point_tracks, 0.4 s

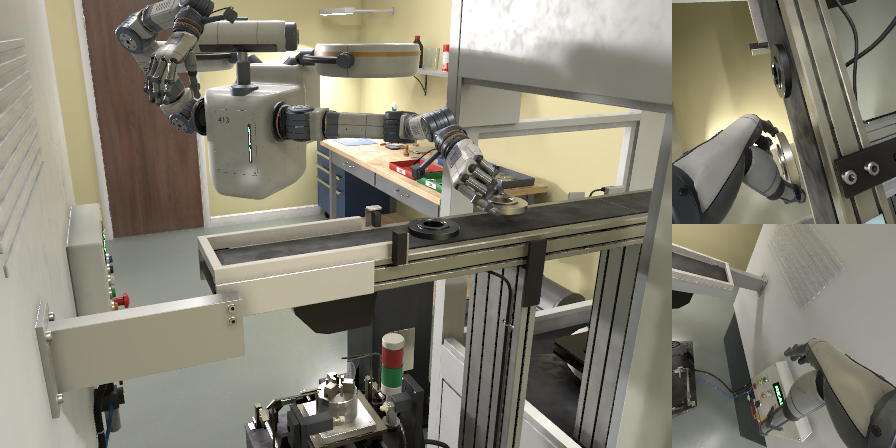R -342 -282 1280, 0 95 32, -39 30 -87, 96, tips 15 -12 123, 21 106 124, 4 106 125, -13 107 122, -28 104 102. L 301 -37 1072, 75 64 -18, 45 -30 84, 58, tips 14 4 125, 13 -94 125, 6 -45 63, -10 -43 56, -22 -42 51. Camera 998, 0 -95 -32
0: (174.9, 38.2, 1.242)
1: (195.8, 92.7, 1.331)
2: (162.8, 98.2, 1.230)
3: (0.015, -0.012, 0.123)
4: (0.021, 0.106, 0.124)
5: (0.004, 0.106, 0.125)
6: (-0.013, 0.107, 0.122)
7: (-0.028, 0.104, 0.102)
10: (447.2, 162.5, 1.093)
11: (502.4, 197.5, 1.105)
12: (493.3, 208.8, 1.039)
13: (0.014, 0.004, 0.125)
14: (0.013, -0.094, 0.125)
15: (0.006, -0.045, 0.063)
16: (-0.010, -0.043, 0.056)
17: (-0.022, -0.042, 0.051)

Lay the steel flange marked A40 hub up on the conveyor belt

0: (174.7, 38.1, 1.243)
1: (195.6, 92.5, 1.332)
2: (162.5, 98.0, 1.231)
10: (445.7, 167.2, 1.097)
11: (500.1, 202.9, 1.102)
12: (492.5, 212.2, 1.049)
13: (0.012, -0.043, 0.121)
14: (0.019, -0.042, 0.115)
15: (0.006, -0.044, 0.063)
16: (-0.011, -0.044, 0.055)
17: (-0.021, -0.041, 0.051)
